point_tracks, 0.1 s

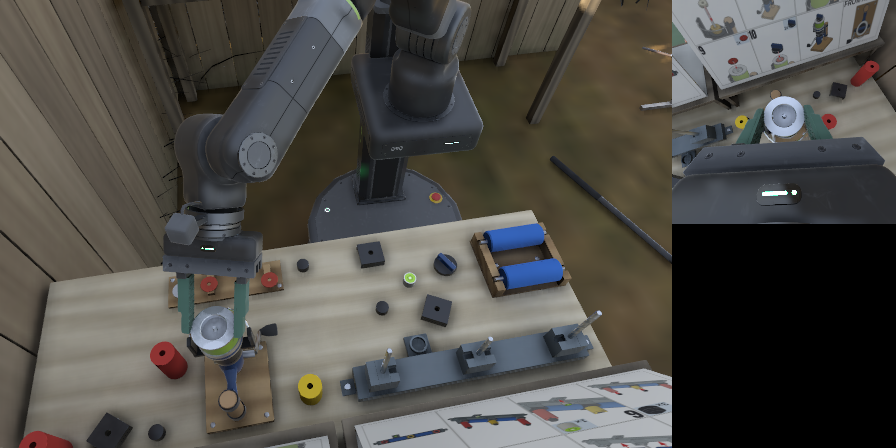R -156 128 589, -6 98 21, -100 -7 3, 55. Camera 750, 1 -55 -83
0: (213.4, 231.8, 0.564)
1: (241.9, 325.4, 0.588)
2: (183.6, 320.7, 0.591)

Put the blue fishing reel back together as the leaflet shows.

0: (214.0, 233.6, 0.568)
1: (239.2, 326.0, 0.593)
2: (188.3, 322.0, 0.595)
